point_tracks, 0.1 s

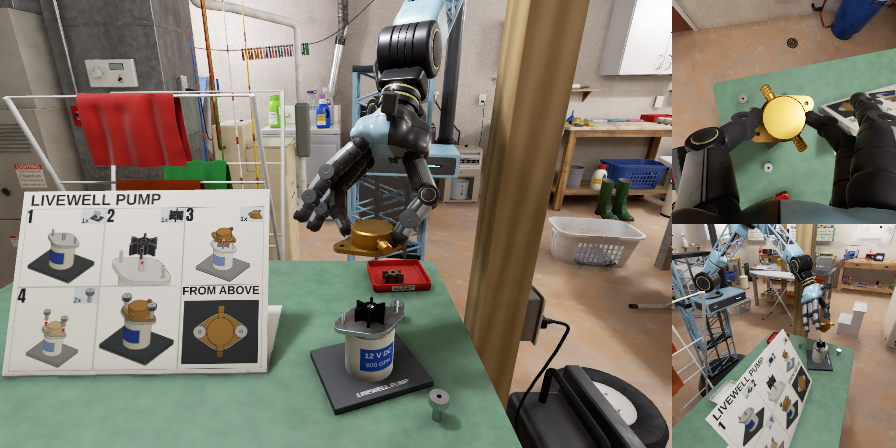R 52 1 518, -22 96 -19, -95 -17 27, 53, tips 0 -39 176, 30 94 177, 0 37 178, -30 95 176. Base. Camera 1316, -1 -93 -36
0: (389.1, 145.2, 0.540)
1: (398.6, 228.5, 0.508)
2: (347.3, 219.7, 0.527)
3: (0.000, -0.039, 0.176)
4: (0.030, 0.094, 0.177)
5: (0.000, 0.037, 0.178)
6: (-0.030, 0.095, 0.176)
base: (0.000, 0.000, 0.000)

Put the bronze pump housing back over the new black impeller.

0: (386.5, 179.4, 0.557)
1: (392.1, 260.8, 0.526)
2: (352.0, 253.6, 0.540)
3: (0.000, -0.024, 0.173)
5: (0.000, 0.013, 0.172)
